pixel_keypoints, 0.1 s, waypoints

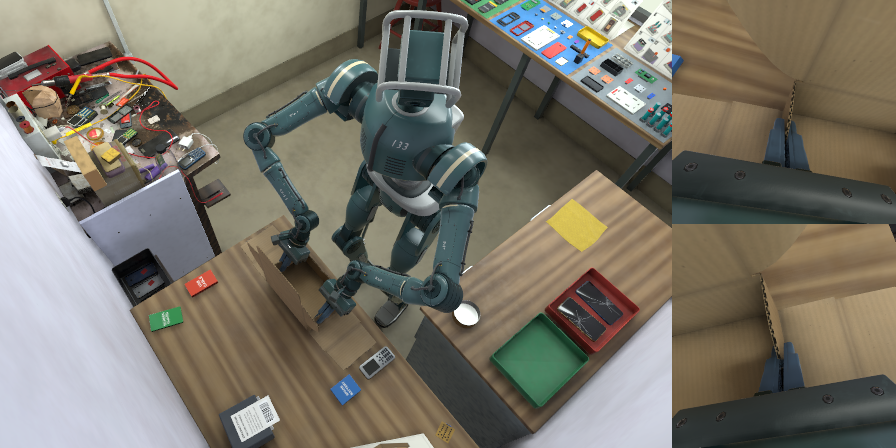R -181 144 1634, -44 73 53, -64 -67 39, 2. L -51 295 1523, -58 74 34, -62 -68 40, 2. Base. Camera 1503, 2 -52 -86

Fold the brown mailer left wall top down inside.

R459527503446566504443562501 L505600501480632504487645500 B500500500
